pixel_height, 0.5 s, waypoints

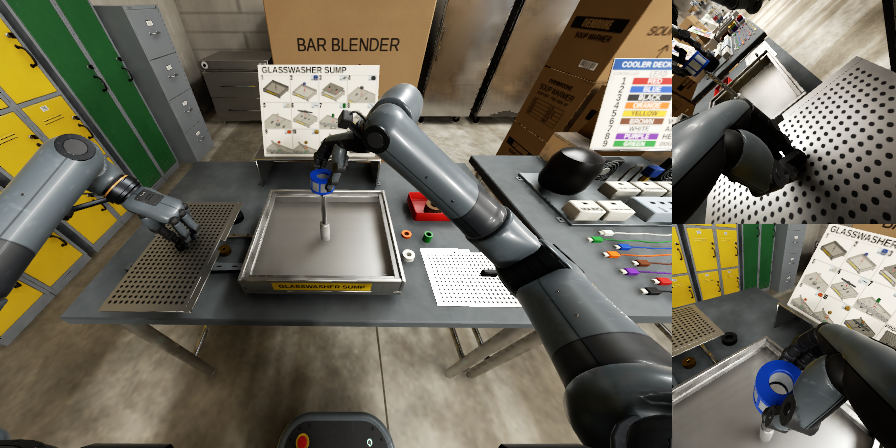R -28 302 459, -40 90 -18, -40 0 91, 49, tips 17 13 124, 27 80 124, 6 79 125, -14 43 56. L -375 412 358, 2 100 0, -100 2 3, 8, tips 16 -35 123, 25 -59 125, 6 -59 124, -14 -43 56. Base. Head 0 45. Camera 554, 0 71 71, 100 0 0

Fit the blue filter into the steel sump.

R325216120500500500485t503525496i499487498m500488497r500500500 L180238143500500500492t505471487i499518492m500514493r500500500 B500500500 E501500
